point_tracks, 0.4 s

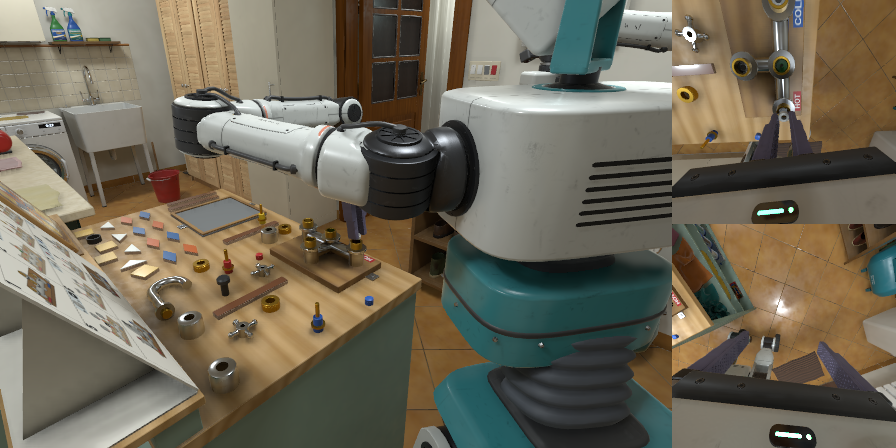R 460 -168 861, 2 91 42, 98 -10 16, 128. L 48 16 859, 13 94 33, 64 -33 70, 19. Base. Camera 481, -2 -91 -42
0: (549.5, 93.4, 0.811)
1: (508.2, 151.1, 0.850)
2: (566.8, 146.8, 0.873)
10: (350.1, 178.6, 0.819)
11: (361.1, 227.4, 0.872)
12: (350.9, 233.3, 0.845)
base: (0.000, 0.000, 0.000)

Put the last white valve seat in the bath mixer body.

0: (549.6, 93.4, 0.811)
1: (508.3, 151.1, 0.850)
2: (566.8, 146.9, 0.873)
10: (349.9, 179.4, 0.821)
11: (360.1, 228.4, 0.872)
12: (351.5, 233.5, 0.849)
